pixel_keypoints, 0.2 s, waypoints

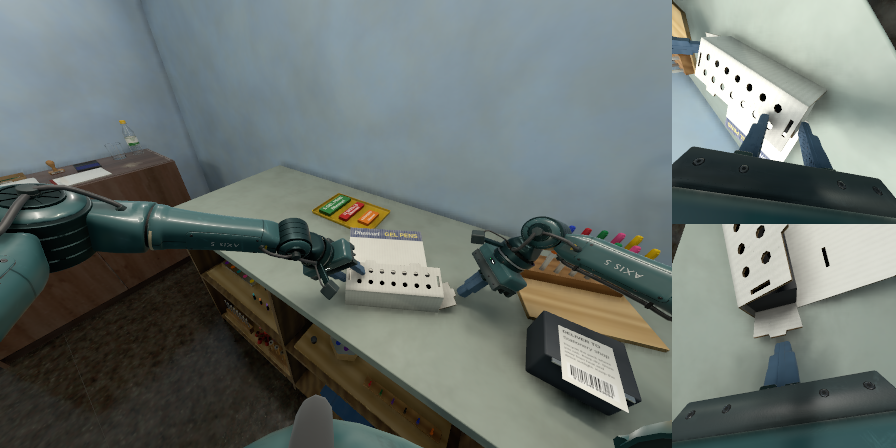R 315 165 550, -44 70 56, 11 -58 81, 0. L 38 122 551, 56 45 70, -82 41 39, 42. Base. Head -4 36. Camera 494, 0 -81 -58

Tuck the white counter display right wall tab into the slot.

R661558500620606498618597498 L487548501506579498524569503 B500500500 E500500
